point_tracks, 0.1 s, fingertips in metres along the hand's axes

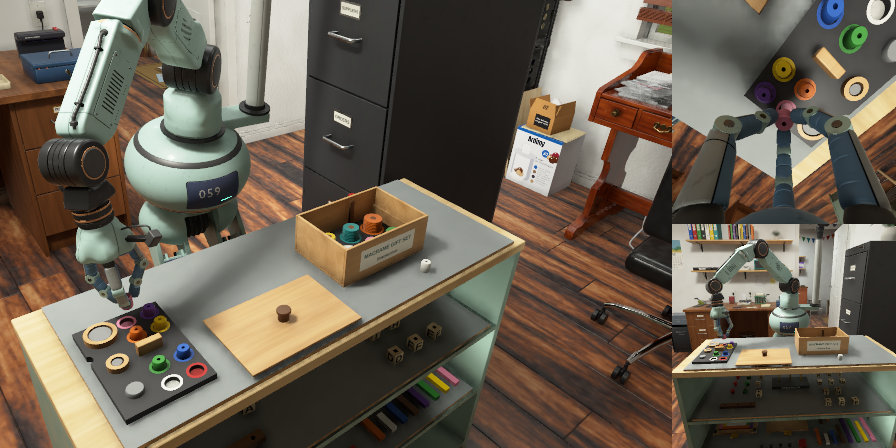R -367 124 962, 11 86 49, -62 45 -65, 17, tips 0 -16 146, 15 8 146, -14 8 147. Base. Camera 1506, 6 -85 -52
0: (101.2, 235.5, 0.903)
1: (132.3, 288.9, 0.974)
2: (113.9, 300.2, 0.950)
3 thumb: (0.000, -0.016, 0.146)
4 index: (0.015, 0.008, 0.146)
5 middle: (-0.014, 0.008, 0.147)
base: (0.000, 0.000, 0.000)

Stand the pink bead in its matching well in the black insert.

0: (99.7, 243.2, 0.909)
1: (127.2, 298.1, 0.974)
2: (116.1, 305.0, 0.960)
3 thumb: (0.000, -0.007, 0.142)
4 index: (0.004, 0.000, 0.140)
5 middle: (-0.002, 0.001, 0.140)
